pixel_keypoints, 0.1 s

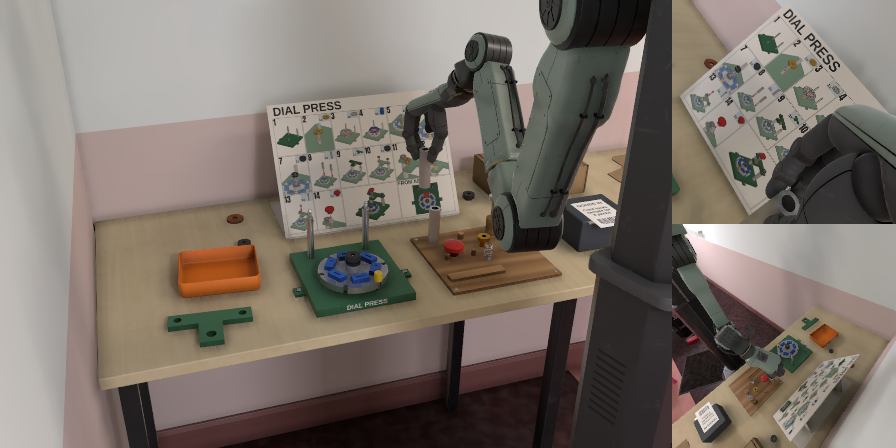R 188 -149 1544, 2 88 48, -67 -34 65, 13, tips 19 42 148, 31 73 150, 7 73 149, -13 50 69. Base. Camera 1588, -1 -88 -47

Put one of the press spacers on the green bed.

R569300487570386490563381484t501516494i498491497m500492497r499501499 B500500500
